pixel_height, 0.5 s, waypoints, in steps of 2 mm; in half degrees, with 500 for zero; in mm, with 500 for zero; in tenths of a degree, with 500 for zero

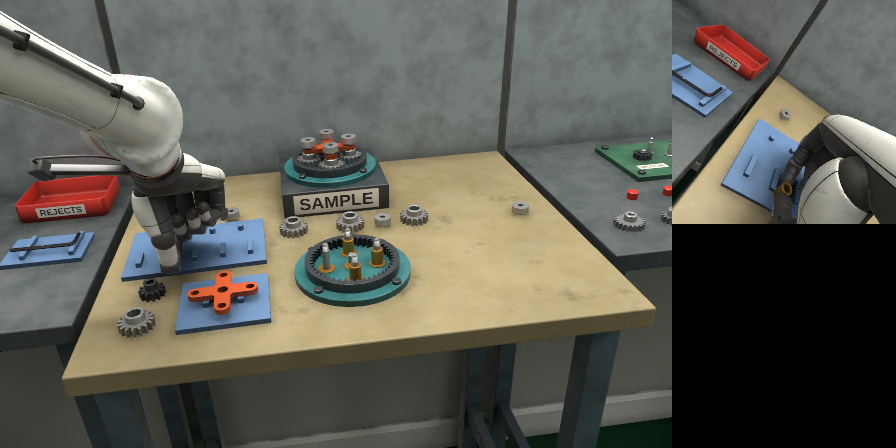R -251 427 715, 0 100 2, -6 -2 100, 1, tips 24 49 154, 26 82 157, 9 62 103, -14 58 91, -30 56 82. Base. Camera 1289, -3 47 88, 100 6 0

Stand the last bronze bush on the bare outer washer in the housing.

R188242445501498500499t501506498i501494497m500500492r499501492l500502494
